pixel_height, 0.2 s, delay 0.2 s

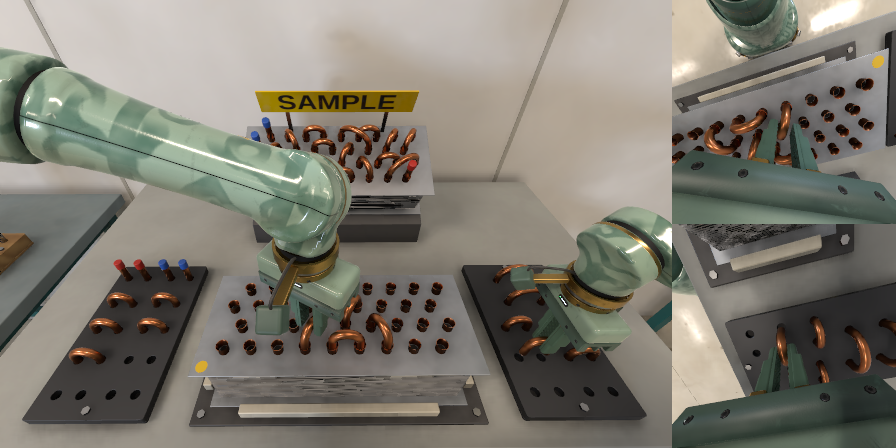R 333 453 245, 0 100 0, -2 0 100, 12. L -34 367 227, -2 100 1, -87 -2 50, 19. Base. Head 0 41. Camera 528, 0 65 76, 100 0 0

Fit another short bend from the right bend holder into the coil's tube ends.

R556313144500500500488 L290302202500504500500 B500500500
